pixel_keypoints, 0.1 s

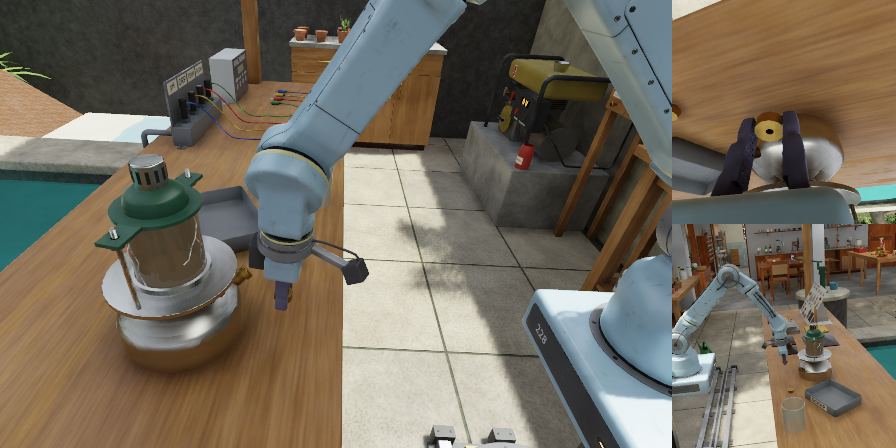R -73 101 518, -13 82 56, -8 55 -83, 25. Base. Camera 460, 5 -83 -55

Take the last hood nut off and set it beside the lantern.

R456519582461606561451630582 B500500500
